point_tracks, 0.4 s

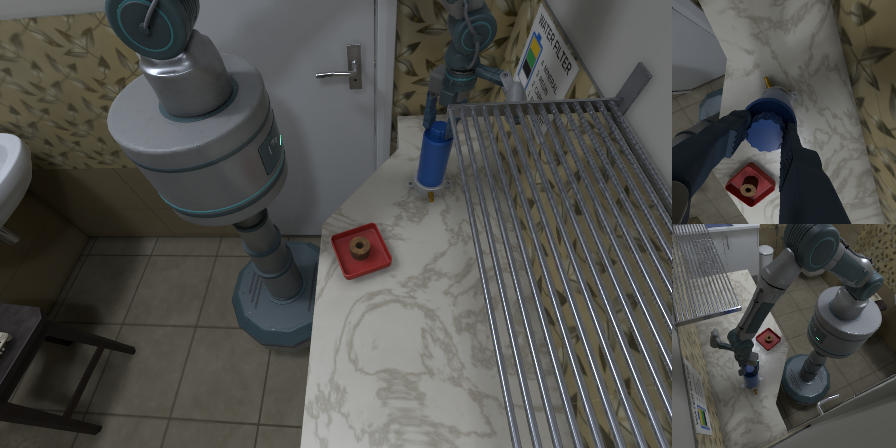R 273 -226 827, 10 56 82, 74 52 -44, 42. Camera 798, -10 -56 -83
0: (456.3, 86.9, 0.728)
1: (435.7, 125.6, 0.840)
2: (458.0, 135.7, 0.813)

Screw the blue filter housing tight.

0: (457.0, 87.1, 0.728)
1: (433.2, 124.2, 0.845)
2: (461.9, 137.3, 0.810)
